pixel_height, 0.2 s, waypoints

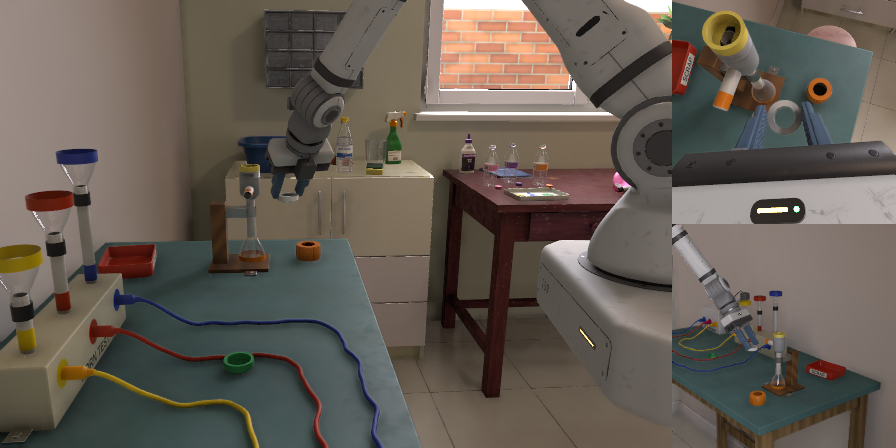R -92 227 1075, -28 79 55, 89 0 45, 40. Camera 398, 0 26 96, 100 -1 0

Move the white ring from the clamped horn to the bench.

R295217117500501500498
